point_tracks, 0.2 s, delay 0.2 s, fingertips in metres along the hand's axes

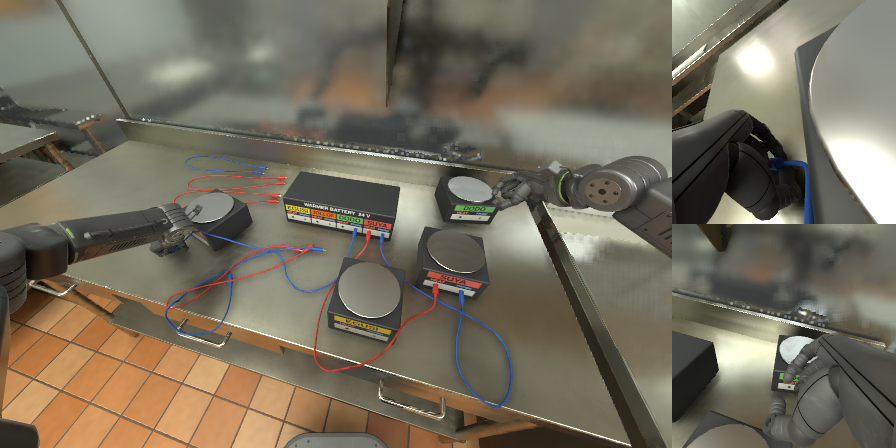R 355 -54 548, -50 45 74, 34 -69 64, 10, tips 15 24 90, 15 56 91, 6 37 63, -8 34 55, -18 33 50. L -464 77 719, 3 60 80, 98 14 -15, 0, tips 15 -31 88, 16 -49 89, 6 -37 57, -8 -34 51, -17 -33 47. Base. Head 0 45. Camera 561, 0 -71 -71
0: (553.2, 166.2, 0.459)
1: (491.9, 203.2, 0.539)
2: (490.8, 195.0, 0.558)
3 thumb: (0.015, 0.024, 0.090)
4 index: (0.015, 0.056, 0.091)
5 middle: (0.006, 0.037, 0.063)
6 ring: (-0.008, 0.034, 0.055)
7 little: (-0.018, 0.033, 0.050)
10: (153.6, 225.0, 0.623)
11: (182.0, 249.5, 0.717)
12: (176.1, 248.4, 0.720)
13 thumb: (0.015, -0.031, 0.088)
14 index: (0.016, -0.049, 0.089)
15 middle: (0.006, -0.037, 0.057)
16 ring: (-0.008, -0.034, 0.051)
17 little: (-0.017, -0.033, 0.047)
base: (0.000, 0.000, 0.000)
head: (-0.001, 0.784)

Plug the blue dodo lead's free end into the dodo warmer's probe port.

0: (553.3, 166.2, 0.459)
1: (491.9, 203.3, 0.538)
2: (490.8, 195.0, 0.557)
7 little: (-0.018, 0.033, 0.051)
10: (129.8, 230.5, 0.594)
11: (162.7, 255.2, 0.689)
12: (156.6, 254.1, 0.692)
13 thumb: (0.015, -0.032, 0.089)
14 index: (0.016, -0.048, 0.090)
15 middle: (0.006, -0.037, 0.055)
16 ring: (-0.008, -0.035, 0.048)
17 little: (-0.018, -0.033, 0.044)
head: (-0.003, 0.785)
